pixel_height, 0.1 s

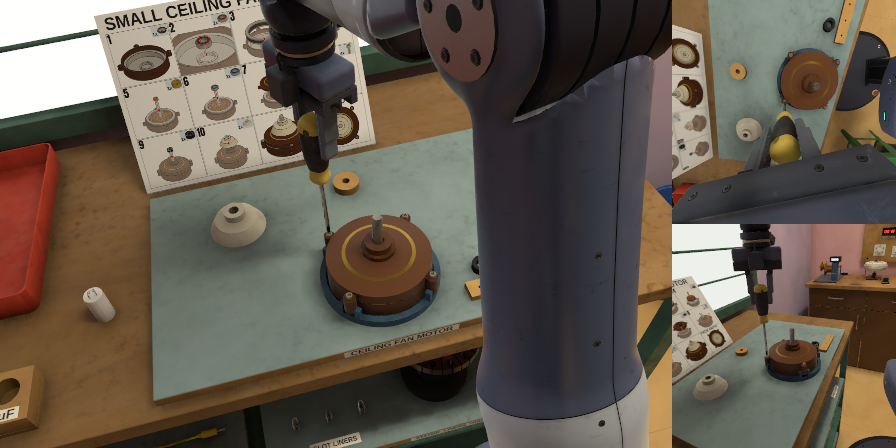R -58 435 542, 0 100 0, 62 0 -78, 33. Base. Camera 674, -6 73 68, 100 8 0

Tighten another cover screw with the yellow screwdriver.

R315139240501441500491
